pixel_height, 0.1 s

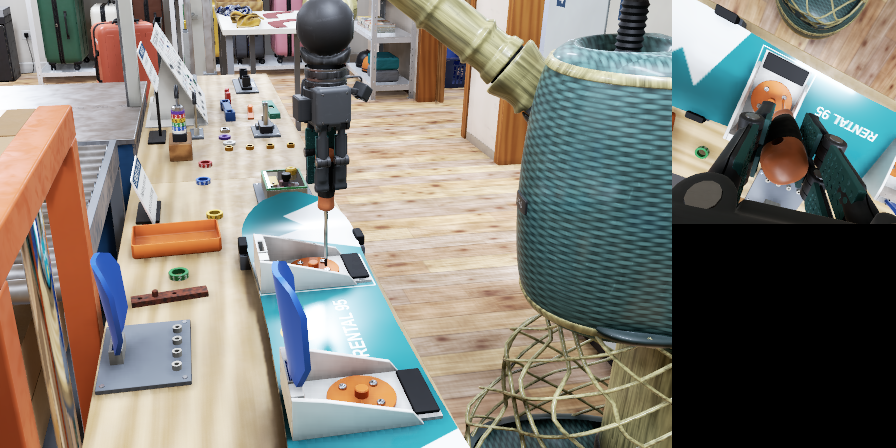R -14 375 1073, 0 100 0, 35 0 -94, 30. Base. Camera 600, 0 39 92, 100 0 0

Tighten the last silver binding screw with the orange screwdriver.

R325174225500449500491 B500500500
